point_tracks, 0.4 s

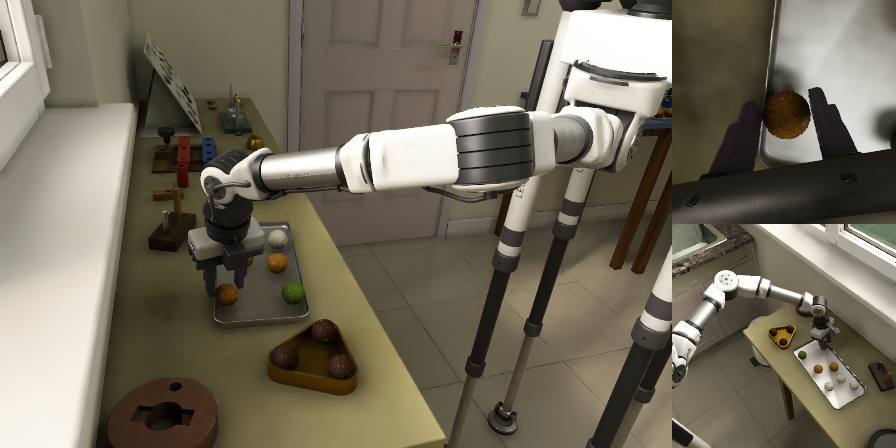R -191 104 859, -17 77 62, 85 -21 49, 40. Camera 1352, 6 -88 -48
0: (226.3, 230.4, 0.785)
1: (206.9, 288.1, 0.844)
2: (240.4, 278.7, 0.874)

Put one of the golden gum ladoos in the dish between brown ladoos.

0: (226.8, 226.7, 0.781)
1: (208.1, 284.7, 0.841)
2: (240.0, 275.9, 0.869)
